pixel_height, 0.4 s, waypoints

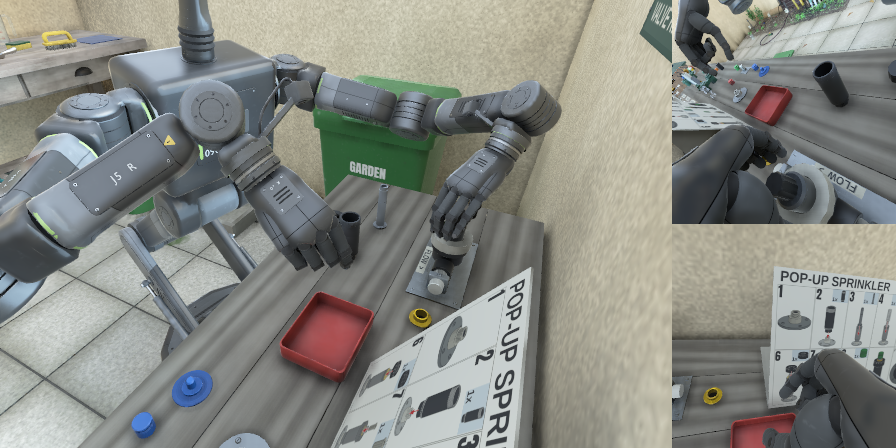R 2 325 390, 35 91 24, 57 0 -82, 22, tips 15 21 124, 15 72 126, 7 44 74, -10 41 66, -21 39 60. L 230 395 570, 0 100 0, 84 0 54, 79, tips 15 -1 125, 21 -94 126, 4 -96 125, -12 -96 122, -28 -97 106. Base. Camera 511, 1 58 81, 100 -2 0

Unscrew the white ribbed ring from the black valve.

R332250187500500501501t500500500i500500500m500499500r500499500l500500500 L451235079500500500503t500503499i500498500m500501500r500500500l500499500
